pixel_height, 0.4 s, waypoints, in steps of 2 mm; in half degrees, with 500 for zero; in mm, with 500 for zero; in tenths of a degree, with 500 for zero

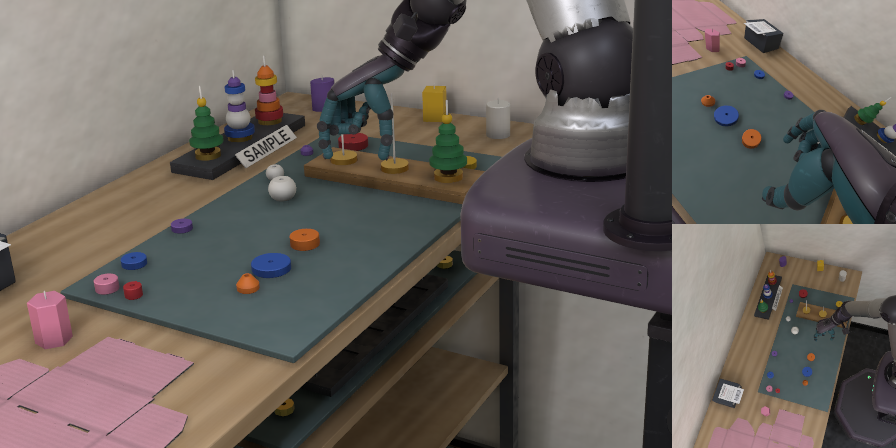R -8 531 1418, -5 97 -25, -97 0 22, 43, tips 15 7 125, 15 87 125, 7 43 74, -10 40 66, -22 39 60. Base. Camera 1504, -3 41 91, 100 7 0

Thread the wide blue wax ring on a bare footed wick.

R274234449493500501499t500500500i500500500m500500500r500500500l500500500 B500500500
